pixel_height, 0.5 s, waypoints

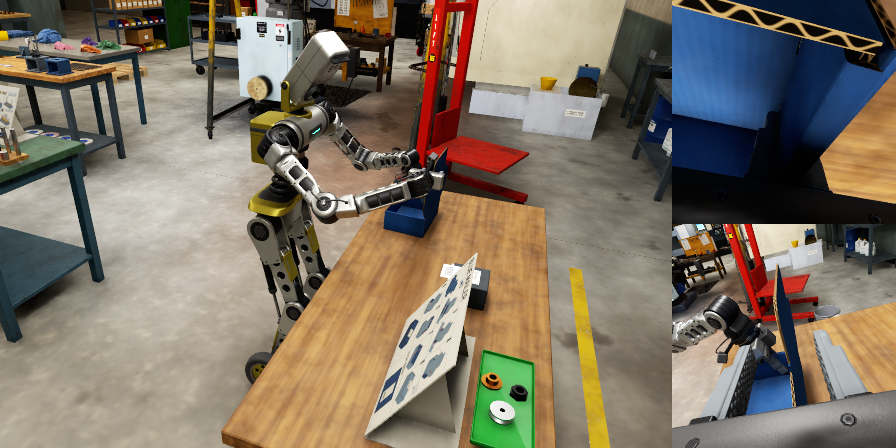R 357 615 1562, 39 13 91, 92 0 -39, 50. L 411 858 1820, 41 90 -18, 41 0 91, 9. Base. Camera 887, 2 47 88, 100 -4 0

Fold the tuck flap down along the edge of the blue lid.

R433169264500502500500 L425204027500500499492 B500500500
